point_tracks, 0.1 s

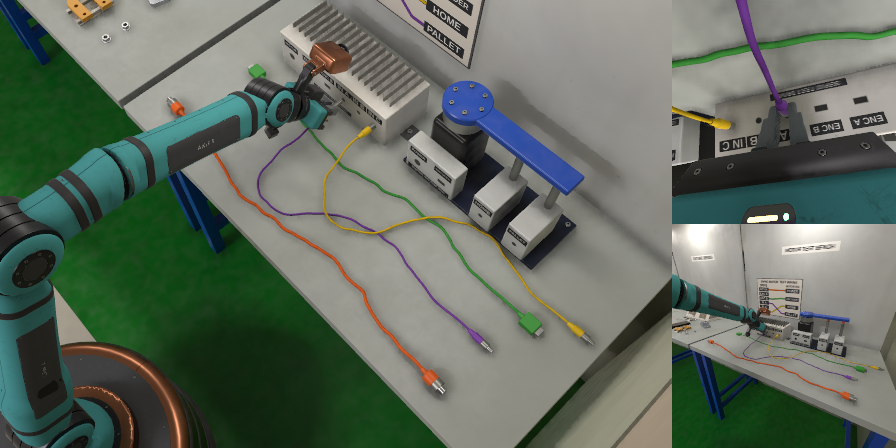R -14 -263 1492, 54 -11 83, -67 -64 36, 13. Camera 1261, -3 -46 -89
0: (297.5, 104.2, 1.392)
1: (333.9, 110.8, 1.486)
2: (324.0, 102.3, 1.498)

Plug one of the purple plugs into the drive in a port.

0: (300.6, 101.7, 1.395)
1: (334.8, 106.8, 1.491)
2: (328.8, 101.7, 1.498)
